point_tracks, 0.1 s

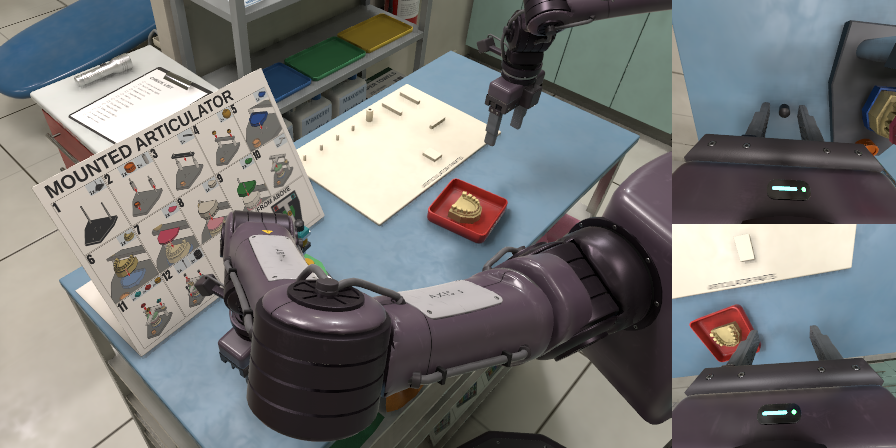R 330 -184 1126, -1 70 72, 75 -47 47, 73. L -109 219 869, -1 70 72, 61 -56 56, 40. Base. Camera 791, 1 -70 -72
0: (517.8, 75.3, 1.040)
1: (488.3, 138.7, 1.104)
2: (517.1, 120.0, 1.148)
10: (256.6, 321.8, 0.783)
11: (276.6, 353.7, 0.885)
12: (249.4, 381.5, 0.852)
base: (0.000, 0.000, 0.000)

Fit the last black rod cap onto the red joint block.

0: (517.4, 75.3, 1.040)
1: (488.0, 138.7, 1.104)
2: (516.9, 120.0, 1.148)
10: (256.3, 322.0, 0.783)
11: (267.5, 362.9, 0.874)
12: (258.5, 372.2, 0.863)
